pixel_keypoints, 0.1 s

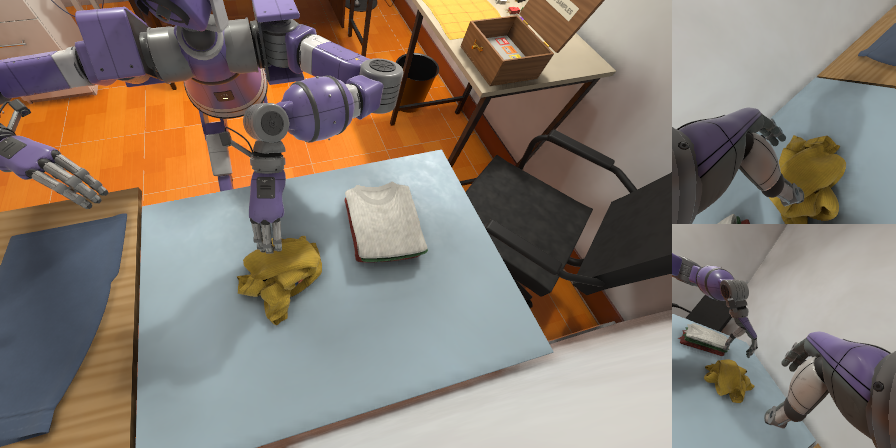R -452 -59 578, 49 61 62, 76 5 -65, 70, tips 15 5 124, 21 89 125, 4 89 125, -12 89 122. L -148 11 675, -4 56 83, -3 -83 56, 75, tips 15 -2 125, 21 -92 126, 4 -92 125, -12 -92 122. Base. Camera 758, 4 -48 -88

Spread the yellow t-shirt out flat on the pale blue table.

R184376500250452497262451503t500500500i500500500m501501500r500500500 L413463526425491517422542522t500500500i500499500m500500500r500500500 B500500500
